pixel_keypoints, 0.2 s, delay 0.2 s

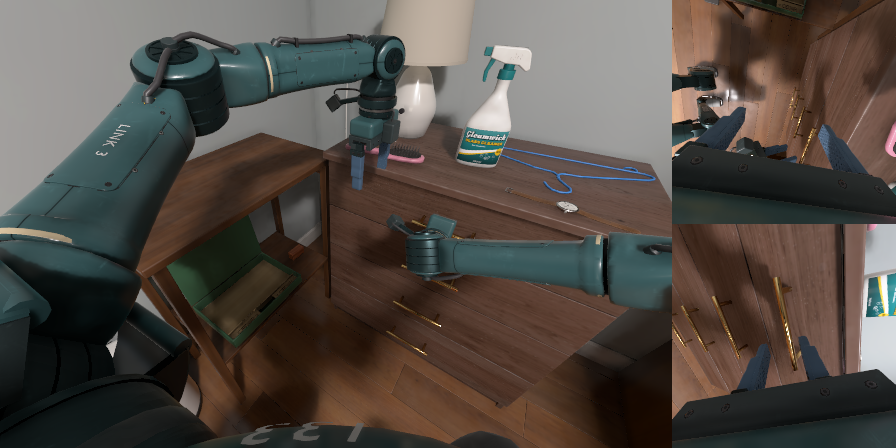R 242 32 604, 47 -7 88, 26 -94 -22, 40. L 74 -110 559, 0 78 63, 57 -52 64, 100. Base. Head 29 39. Camera 1174, 0 -78 -63

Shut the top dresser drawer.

R589543424594548438603510437 L539335500 B500500500
